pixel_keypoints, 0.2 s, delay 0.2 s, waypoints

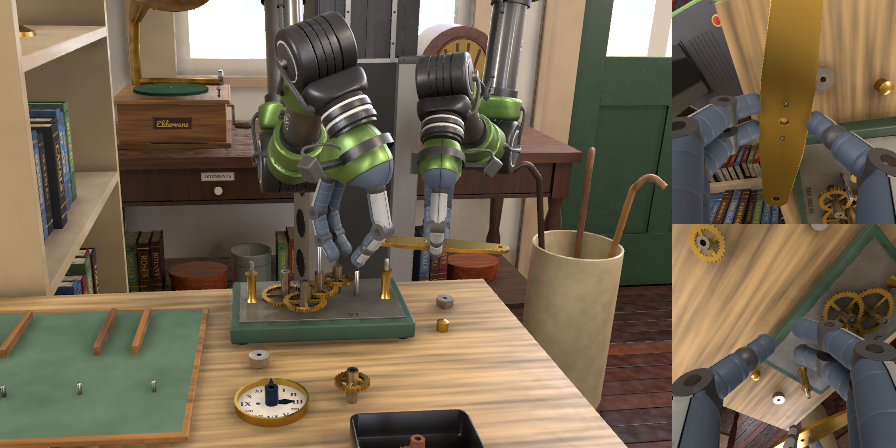R 16 31 849, -7 93 37, -77 -29 58, 13, tips 0 -15 145, 12 15 147, -12 14 146. L 147 24 1041, -1 94 35, -14 34 -93, 32, tips 0 25 145, 12 -24 146, -12 -24 146. Base. Camera 441, 2 -95 -32

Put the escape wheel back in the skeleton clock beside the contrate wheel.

R530469395535633398506618399t500500500i500501500m500500500 L603403500598528507599515493t500481493i500516495m500515495 B499500500
